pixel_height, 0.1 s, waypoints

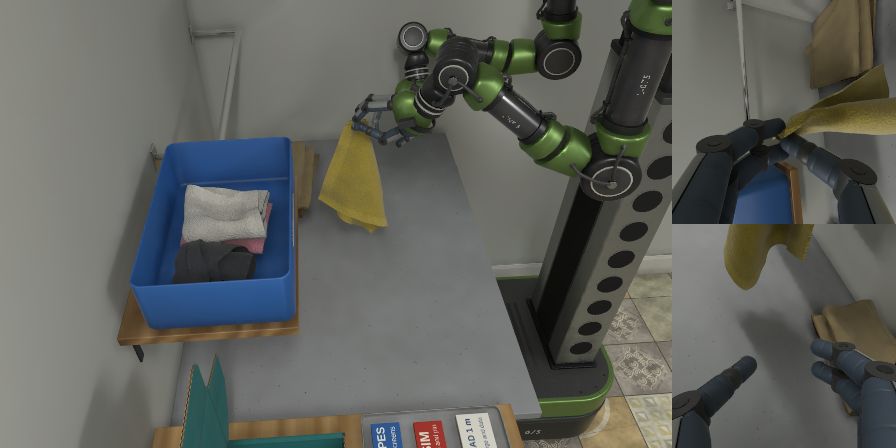R 107 814 1190, -53 69 -49, -85 -43 32, 50, tips 0 -34 146, 12 33 147, -12 33 147. L 27 629 958, -84 40 35, 37 91 -16, 0, tips 0 5 141, 12 -7 145, -12 -1 143. Base. Camera 1001, -2 68 73, 100 3 0

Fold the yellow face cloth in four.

R378139195486502495501t500500500i500500500m500500500 L359123372499501499500t500486493i500516493m500508495 B500500500
